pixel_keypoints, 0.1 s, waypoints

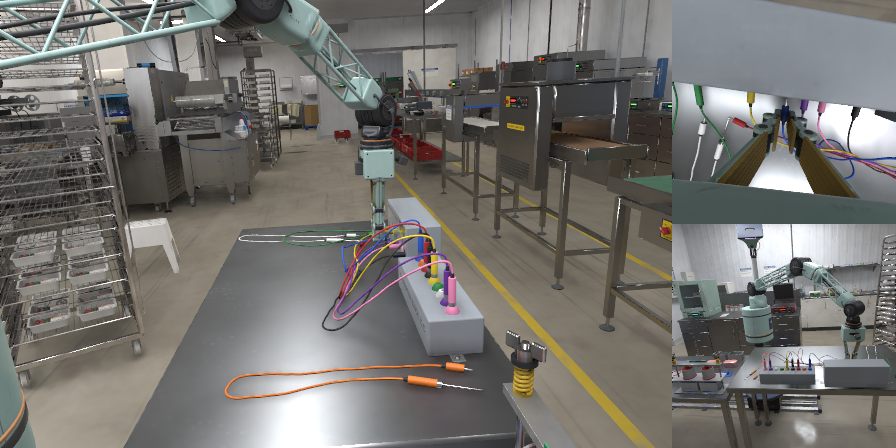R 121 23 1353, 4 96 27, 4 26 -96, 12. Base. Camera 473, -6 -96 -27

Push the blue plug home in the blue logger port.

R541450499542510495543513504 B499500500
